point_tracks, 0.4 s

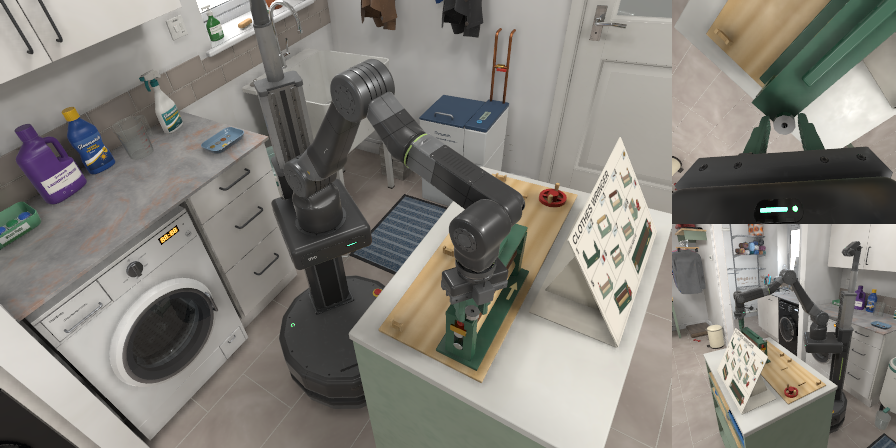R 271 174 883, 15 74 66, 96 -28 9, 38. Base. Camera 937, -15 -74 -66
0: (473.8, 269.8, 0.804)
1: (457.1, 314.2, 0.880)
2: (484.0, 305.6, 0.885)
base: (0.000, 0.000, 0.000)

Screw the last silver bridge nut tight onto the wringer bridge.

0: (473.4, 269.9, 0.804)
1: (465.8, 311.5, 0.882)
2: (475.1, 308.5, 0.883)
